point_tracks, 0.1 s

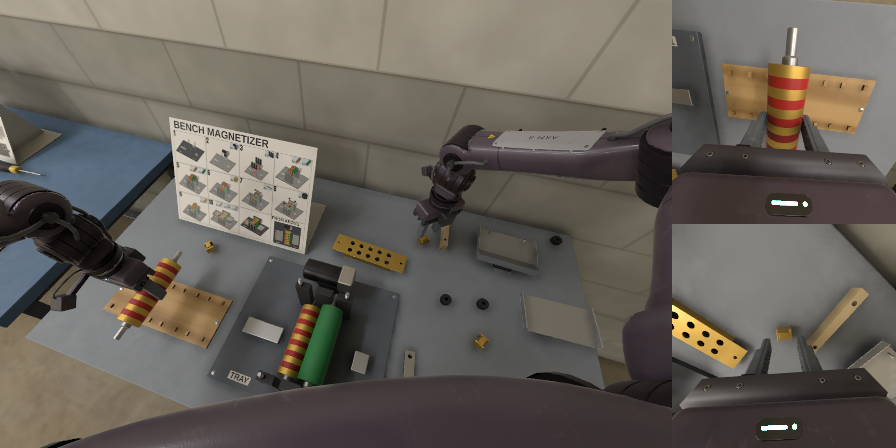R 256 17 760, 0 59 81, 93 -30 22, 37. L -418 150 615, 9 61 79, -95 -18 25, 48. Base. Camera 1510, 0 -59 -81
0: (440.9, 200.8, 0.663)
1: (418.4, 232.2, 0.754)
2: (435.9, 225.9, 0.766)
10: (109.2, 263.4, 0.521)
11: (137.3, 286.3, 0.624)
12: (160.8, 293.5, 0.607)
base: (0.000, 0.000, 0.000)

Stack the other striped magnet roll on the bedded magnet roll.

0: (441.0, 200.9, 0.663)
1: (418.5, 232.3, 0.754)
2: (435.9, 226.1, 0.767)
10: (116.2, 260.0, 0.495)
11: (150.7, 286.6, 0.595)
12: (170.4, 292.0, 0.577)
